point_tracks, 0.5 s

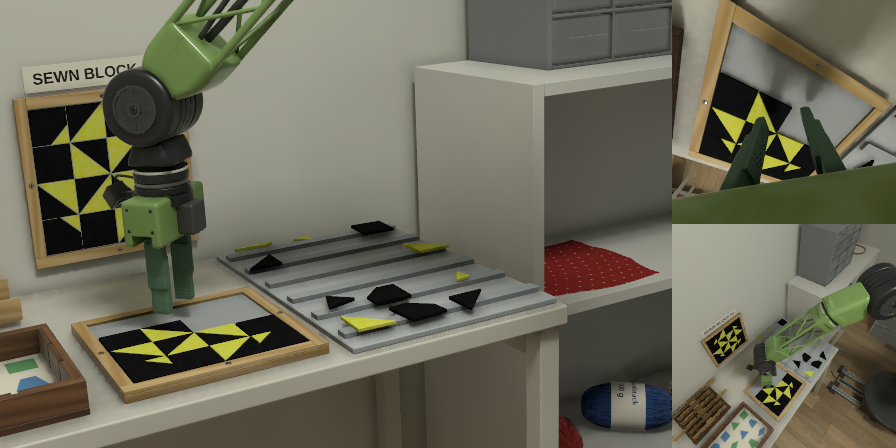R -192 96 1205, 5 96 27, 35 -27 90, 42. Base. Camera 442, -5 -96 -27
0: (163.6, 206.2, 1.173)
1: (160.5, 312.6, 1.177)
2: (185.9, 294.9, 1.233)
base: (0.000, 0.000, 0.000)

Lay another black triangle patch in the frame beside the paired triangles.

0: (195.7, 190.5, 1.231)
1: (184.2, 290.4, 1.243)
2: (224.0, 277.3, 1.283)
